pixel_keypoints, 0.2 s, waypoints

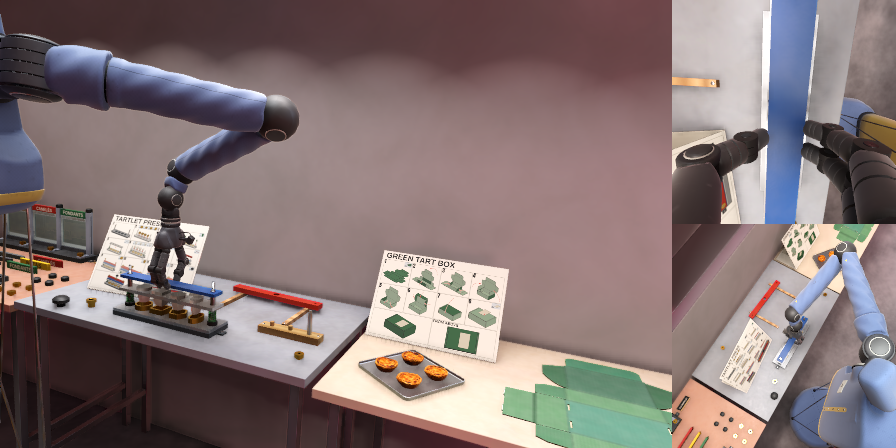R -530 180 1559, -6 98 17, -37 14 -92, 38, tips 0 -29 176, 15 31 178, -15 32 178. Base. Camera 1419, 7 -98 -17

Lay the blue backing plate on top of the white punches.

R335533502340585497330589506t500522491i500482494m500481495 B500500500
